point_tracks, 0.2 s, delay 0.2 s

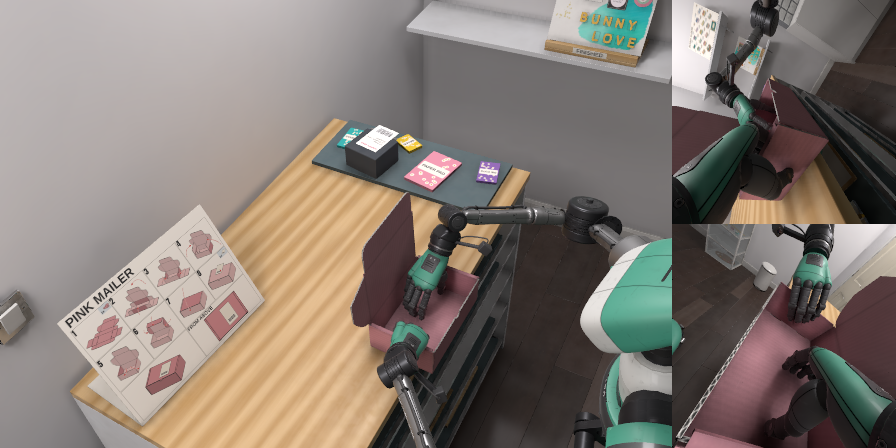R 231 191 1659, 7 72 69, -64 57 -52, 78, tips 13 1 125, 21 93 126, 4 95 125, -13 94 121, -27 93 108. L 157 289 1537, -18 37 91, -58 71 -40, 4, tips 15 -39 122, 21 -57 124, 4 -58 124, -12 -59 121, -28 -60 109. Base. Camera 2173, -8 -72 -69
0: (430.9, 268.3, 1.576)
1: (440.8, 288.8, 1.685)
2: (418.1, 314.1, 1.634)
3: (0.013, 0.001, 0.125)
4: (0.021, 0.093, 0.126)
5: (0.004, 0.095, 0.125)
6: (-0.013, 0.094, 0.121)
7: (-0.027, 0.093, 0.108)
10: (419.8, 339.4, 1.428)
11: (401.4, 355.0, 1.533)
12: (407.0, 346.7, 1.542)
13: (0.015, -0.039, 0.122)
14: (0.021, -0.057, 0.124)
15: (0.004, -0.058, 0.124)
16: (-0.012, -0.059, 0.121)
17: (-0.028, -0.060, 0.109)
base: (0.000, 0.000, 0.000)

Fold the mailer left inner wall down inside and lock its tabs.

0: (430.5, 273.7, 1.591)
1: (440.2, 294.7, 1.696)
2: (421.4, 316.8, 1.654)
3: (0.015, 0.011, 0.126)
4: (0.021, 0.087, 0.127)
5: (0.005, 0.091, 0.126)
6: (-0.013, 0.093, 0.121)
7: (-0.027, 0.095, 0.107)
10: (419.4, 344.7, 1.434)
11: (399.5, 353.9, 1.542)
12: (404.5, 347.0, 1.549)
13: (0.018, -0.053, 0.117)
14: (0.020, -0.053, 0.123)
15: (0.004, -0.055, 0.123)
16: (-0.011, -0.055, 0.120)
17: (-0.028, -0.058, 0.108)
